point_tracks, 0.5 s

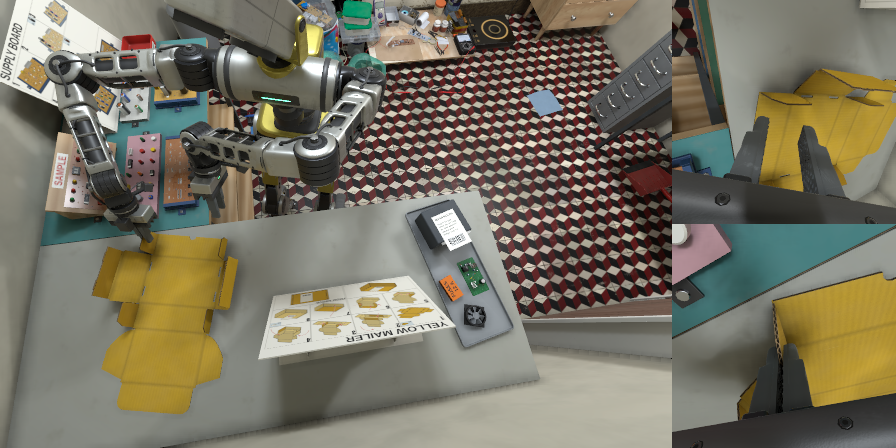R -570 42 903, -1 68 73, 100 6 -5, 2. L -321 -41 816, -6 72 69, -7 68 -73, 28. Base. Camera 935, 3 -32 -95
0: (126.1, 208.3, 0.815)
1: (142.5, 236.7, 0.903)
2: (149.6, 237.1, 0.902)
10: (207.2, 170.7, 0.733)
11: (214.1, 213.7, 0.798)
12: (220.4, 202.2, 0.833)
base: (0.000, 0.000, 0.000)

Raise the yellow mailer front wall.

0: (139.7, 202.0, 0.822)
1: (155.0, 230.8, 0.910)
2: (161.4, 231.2, 0.909)
10: (210.3, 174.9, 0.753)
11: (216.8, 216.5, 0.818)
12: (222.8, 205.2, 0.853)
